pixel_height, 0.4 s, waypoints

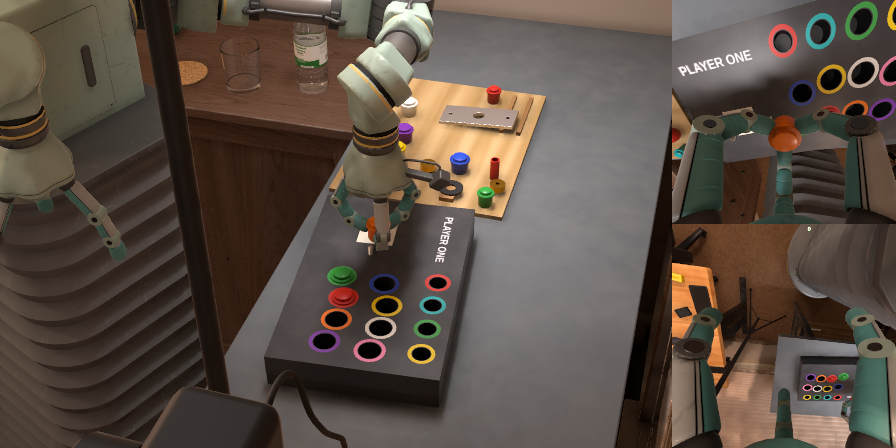R -364 748 943, 0 100 0, 67 0 74, 142, tips 0 -82 147, 71 41 147, -71 41 147. L 18 903 1133, 0 100 1, 9 1 -100, 24, tips 0 21 132, 17 -9 131, -17 -9 131. Base. Camera 1022, -3 61 79, 100 5 0

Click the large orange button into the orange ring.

R050242274 L337291095499509501486t500496498i493504496m508504495 B500500500
